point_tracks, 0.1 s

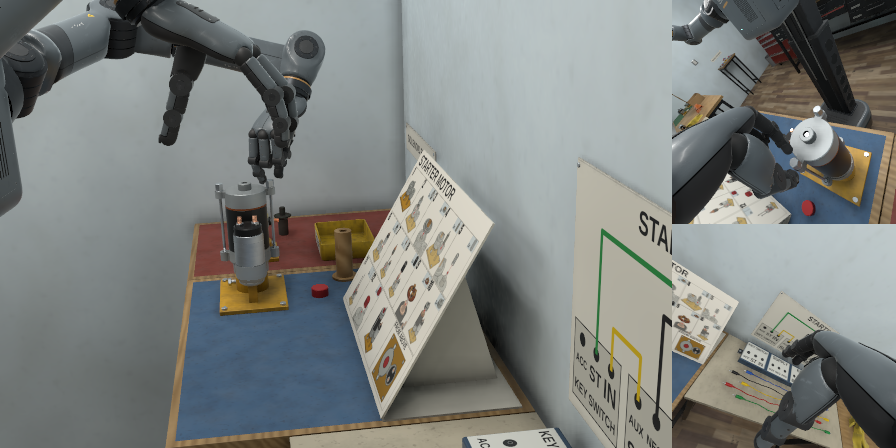R -109 -93 884, 4 95 31, 100 -2 -7, 96, tips 17 -13 122, 29 106 123, 6 107 125, -18 107 121. L -113 -91 1569, 6 95 31, 49 -30 82, 11, tips 17 -28 124, 25 -66 125, 6 -44 75, -13 -40 67. Base. Camera 1461, -5 -95 -31
0: (215.4, 6.8, 0.847)
1: (168.7, 131.8, 0.888)
2: (283.3, 128.2, 0.879)
3: (0.017, -0.013, 0.122)
4: (0.029, 0.106, 0.123)
5: (0.006, 0.107, 0.125)
6: (-0.018, 0.107, 0.121)
10: (265.6, 104.7, 1.532)
11: (275.9, 169.6, 1.581)
12: (266.4, 173.9, 1.556)
13: (0.017, -0.028, 0.124)
14: (0.025, -0.066, 0.125)
15: (0.006, -0.044, 0.075)
16: (-0.013, -0.040, 0.067)
base: (0.000, 0.000, 0.000)

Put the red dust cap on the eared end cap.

0: (213.9, 6.2, 0.847)
1: (167.4, 131.2, 0.888)
2: (282.0, 127.5, 0.879)
10: (264.9, 95.5, 1.530)
11: (272.1, 160.9, 1.581)
12: (268.5, 165.0, 1.552)
